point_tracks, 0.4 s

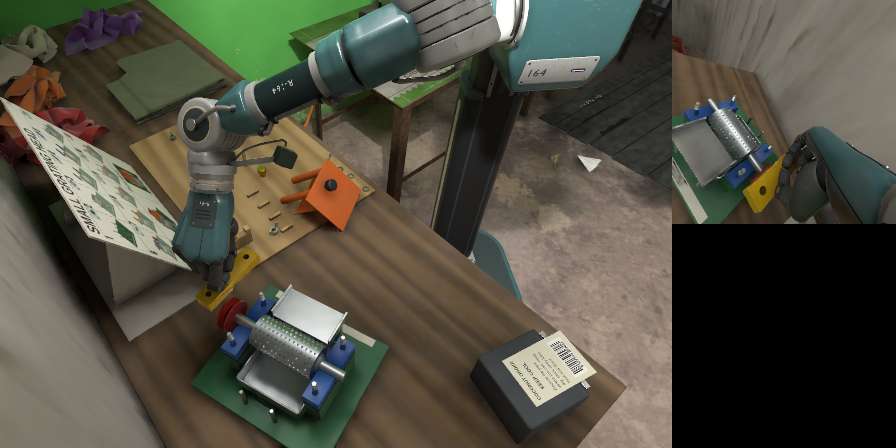R -163 77 704, 2 67 75, -17 74 -66, 0, tips 17 40 106, 18 58 108, 6 45 62, -10 43 56, -22 42 51. Base. Camera 1556, -2 -64 -77
0: (208.8, 220.7, 0.614)
1: (228.1, 268.9, 0.710)
2: (223.9, 279.7, 0.697)
3: (0.017, 0.040, 0.106)
4: (0.018, 0.058, 0.108)
5: (0.006, 0.045, 0.062)
6: (-0.010, 0.043, 0.056)
7: (-0.022, 0.042, 0.051)
base: (0.000, 0.000, 0.000)

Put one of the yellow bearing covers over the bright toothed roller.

0: (224.4, 253.3, 0.613)
1: (241.3, 297.8, 0.708)
2: (238.6, 309.2, 0.695)
3: (0.020, 0.056, 0.095)
4: (0.022, 0.041, 0.096)
6: (-0.010, 0.044, 0.055)
7: (-0.021, 0.041, 0.052)
